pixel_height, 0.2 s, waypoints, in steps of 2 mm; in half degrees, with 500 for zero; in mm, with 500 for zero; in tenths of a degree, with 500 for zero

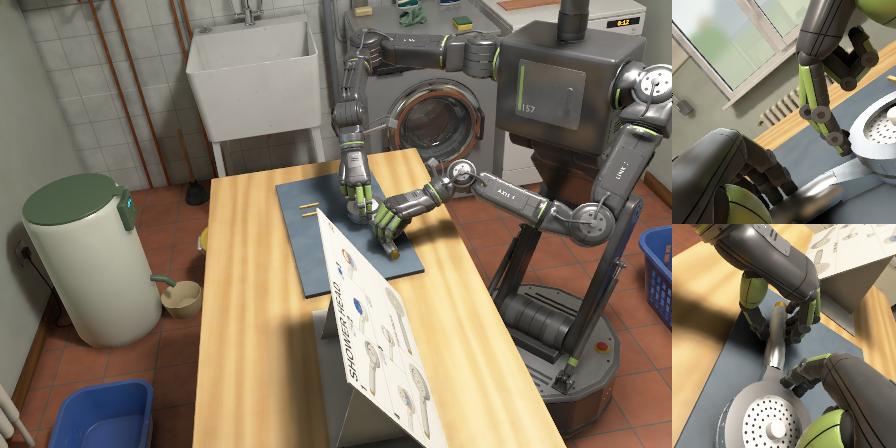R -13 855 1260, 1 100 0, 3 0 -100, 88, tips 14 -5 124, 24 98 125, 6 98 125, -9 40 60, -21 39 54. L 31 869 1144, -47 87 -14, 83 49 25, 19, tips 15 -28 124, 21 -62 125, 3 -62 125, -12 -61 122, -27 -58 110. Base. Camera 1766, -6 58 81, 100 10 0

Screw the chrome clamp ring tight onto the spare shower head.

R364203454501534500485t503515501i500492501m500496500r500501497l500501498 L384234447500500500485t503474490i500517493m501510496r501503499l500500500
